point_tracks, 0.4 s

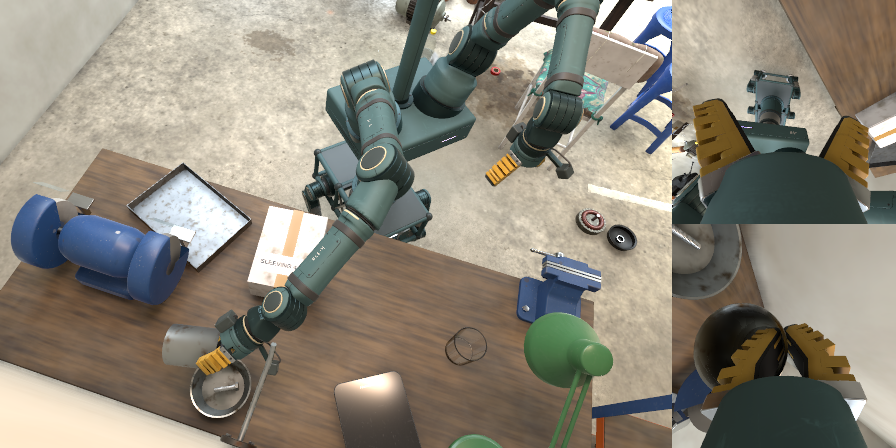R -257 273 882, -81 56 18, -2 29 -96, 1. L 402 -119 1005, -9 46 88, -88 38 -29, 87. Camera 1124, 9 -46 -88
0: (253.1, 328.3, 0.860)
1: (208.3, 356.3, 0.892)
2: (205.3, 362.4, 0.873)
10: (537.1, 137.2, 0.899)
11: (493.0, 178.9, 0.989)
12: (528.9, 162.7, 1.020)

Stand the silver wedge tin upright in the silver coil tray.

0: (247.6, 288.4, 0.844)
1: (215.8, 323.1, 0.896)
2: (210.9, 327.9, 0.878)
10: (537.3, 136.9, 0.899)
11: (493.1, 178.6, 0.989)
12: (529.0, 162.5, 1.020)
